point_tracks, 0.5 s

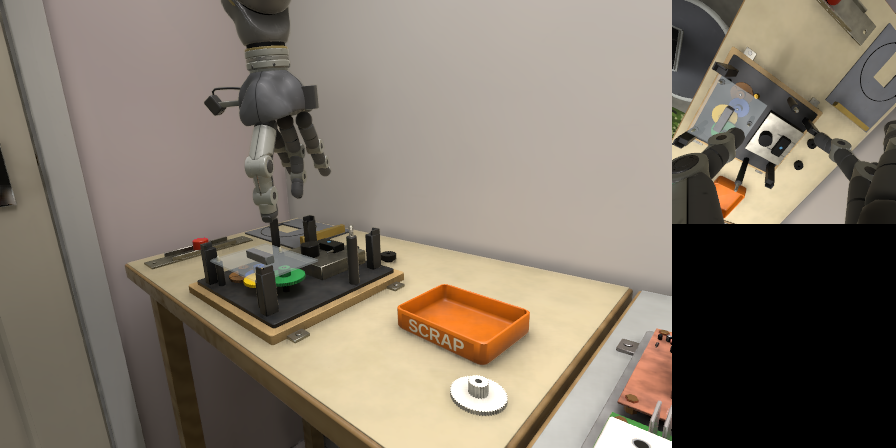R -78 -47 603, 9 94 32, 24 -33 91, 94, tips 0 -66 176, 30 125 157, 0 52 178, -30 123 159. Camera 1028, -7 -97 -25
0: (273.6, 111.1, 0.565)
1: (269.7, 202.9, 0.551)
2: (296.6, 183.3, 0.655)
3: (0.000, -0.066, 0.176)
4: (0.030, 0.125, 0.157)
5: (0.000, 0.052, 0.178)
6: (-0.030, 0.123, 0.159)

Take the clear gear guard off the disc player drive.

0: (247.2, 127.3, 0.491)
1: (226.1, 229.3, 0.489)
2: (288.4, 212.7, 0.553)
3: (0.000, -0.058, 0.177)
4: (0.030, 0.124, 0.157)
5: (0.000, 0.044, 0.178)
6: (-0.030, 0.125, 0.157)
